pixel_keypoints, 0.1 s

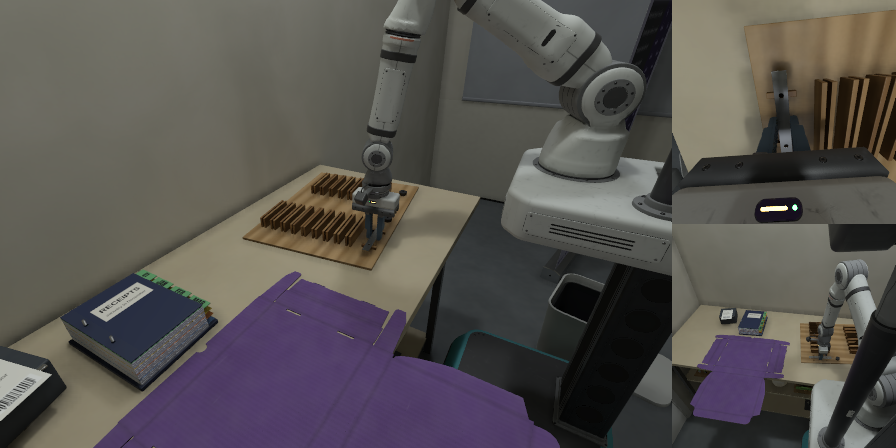R 102 27 947, 2 86 51, -91 -19 36, 17. Base. Camera 535, -3 -86 -51

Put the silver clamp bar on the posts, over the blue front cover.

R539441487541504491534501485
